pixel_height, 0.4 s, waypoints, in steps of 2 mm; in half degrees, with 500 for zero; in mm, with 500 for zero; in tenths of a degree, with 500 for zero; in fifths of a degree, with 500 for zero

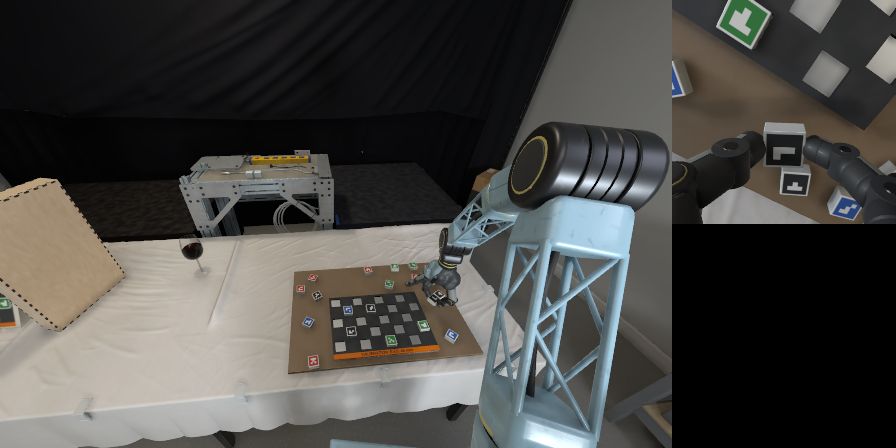R 376 761 590, 0 100 0, -57 0 82, 28, tips 0 -27 175, 30 105 172, 0 25 178, -30 102 173. Base. Head 5 35. Camera 1584, 0 58 82, 100 0 0

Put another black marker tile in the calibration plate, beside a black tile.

R414294411499584500486t500516494i500503498m500474490r500493503 B500500500
